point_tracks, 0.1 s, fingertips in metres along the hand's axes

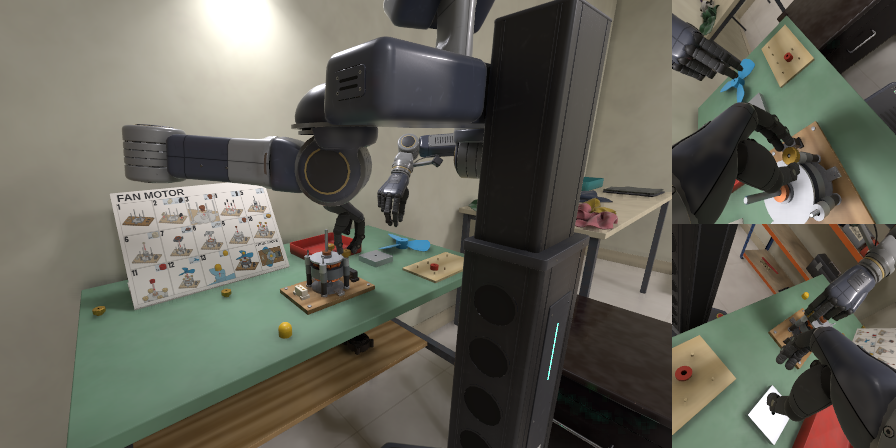R 183 -13 952, 2 97 26, -55 23 -81, 40, tips 15 19 124, 24 74 125, 6 74 125, -10 41 66, -21 39 59. L 27 61 802, -10 97 23, -78 7 -62, 23, tips 16 -27 124, 23 -64 125, 5 -65 125, -10 -41 58, -22 -41 53. Base. Camera 388, -2 -97 -26
0: (397.0, 178.8, 0.921)
1: (399.6, 216.7, 0.976)
2: (391.8, 221.0, 0.928)
3 thumb: (0.015, 0.019, 0.124)
4 index: (0.024, 0.074, 0.125)
5 middle: (0.006, 0.074, 0.125)
6 ring: (-0.010, 0.041, 0.066)
7 little: (-0.021, 0.039, 0.059)
10: (351.1, 200.5, 0.774)
11: (339.2, 248.1, 0.788)
12: (352.1, 246.1, 0.815)
13 thumb: (0.016, -0.027, 0.124)
14 index: (0.023, -0.064, 0.125)
15 middle: (0.005, -0.065, 0.125)
16 ring: (-0.010, -0.041, 0.058)
17 little: (-0.022, -0.041, 0.053)
base: (0.000, 0.000, 0.000)

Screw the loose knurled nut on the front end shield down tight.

0: (397.0, 178.8, 0.921)
1: (399.5, 216.8, 0.976)
2: (391.8, 221.0, 0.928)
6 ring: (-0.010, 0.041, 0.065)
7 little: (-0.021, 0.039, 0.060)
10: (350.2, 201.4, 0.780)
11: (341.6, 250.0, 0.785)
12: (349.8, 246.7, 0.822)
13 thumb: (0.016, -0.026, 0.124)
14 index: (0.023, -0.065, 0.125)
16 ring: (-0.010, -0.040, 0.062)
17 little: (-0.022, -0.041, 0.055)
